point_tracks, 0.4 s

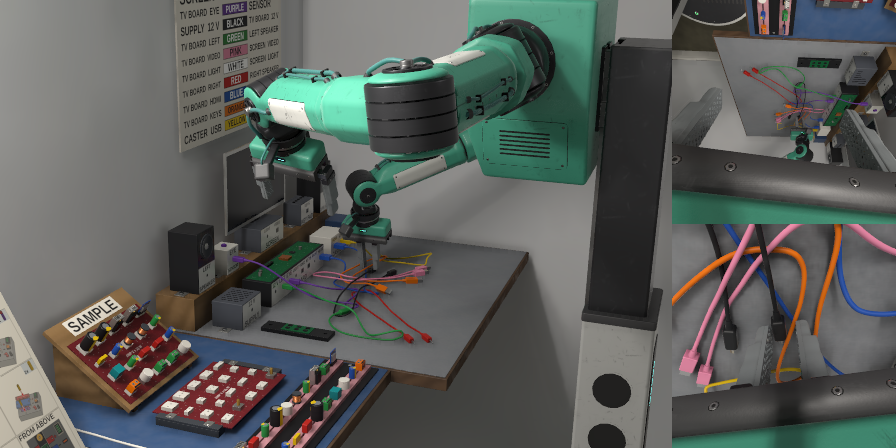R 83 95 2382, 9 86 50, -93 -11 36, 22. L -60 -42 1577, 14 69 71, -89 -23 40, 110. Base. Camera 803, 1 -96 -29
0: (365.0, 219.7, 2.322)
1: (377.0, 263.1, 2.374)
2: (360.7, 261.0, 2.390)
10: (285.0, 141.8, 1.492)
11: (263.9, 188.3, 1.603)
12: (333.8, 206.1, 1.551)
base: (0.000, 0.000, 0.000)

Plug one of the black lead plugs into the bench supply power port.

0: (368.1, 217.3, 2.313)
1: (378.7, 258.4, 2.375)
2: (368.3, 256.8, 2.386)
